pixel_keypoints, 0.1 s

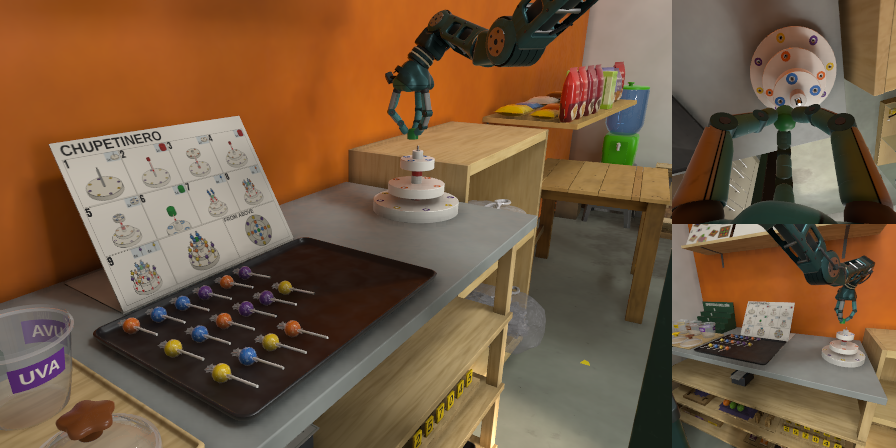R 189 -235 1290, 2 95 31, 100 -4 5, 21, tips 0 -18 150, 17 10 151, -17 10 152. Base. Camera 1237, -1 -94 -33

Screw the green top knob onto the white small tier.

R582286511575360512585360512t500508496i487492493m514491493 B500500500
